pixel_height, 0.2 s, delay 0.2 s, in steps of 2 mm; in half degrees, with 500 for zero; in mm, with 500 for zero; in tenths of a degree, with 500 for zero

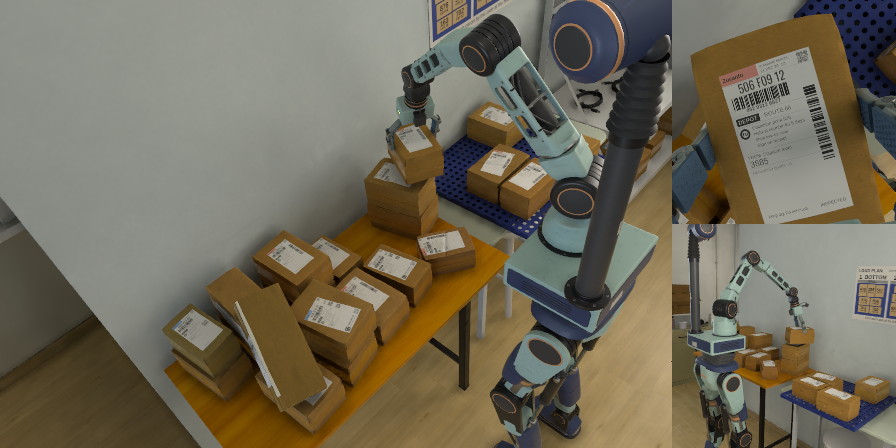R 80 967 1348, -8 95 30, 97 1 24, 122. Base. Camera 2027, -11 68 72, 99 16 0

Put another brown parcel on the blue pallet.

R439126531500525500495 B500500500
